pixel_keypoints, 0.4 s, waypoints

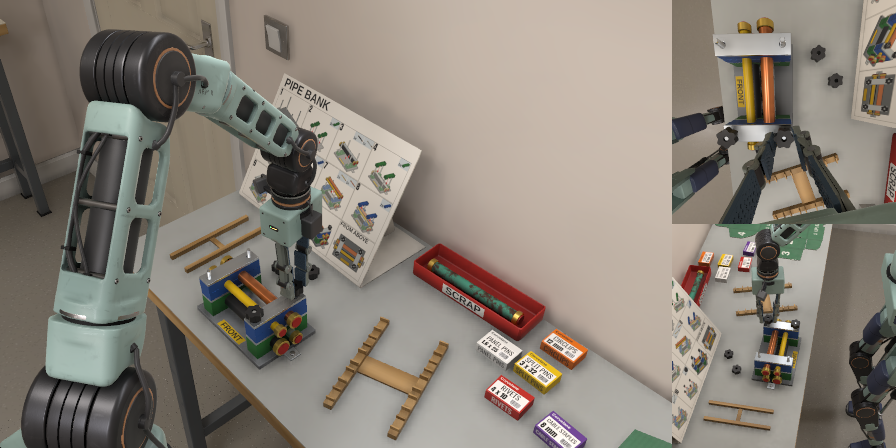R -73 101 1226, -1 78 63, 56 -52 65, 29. Base. Camera 974, 0 -78 -63

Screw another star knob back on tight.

R456505501453584513464584488 B500500500
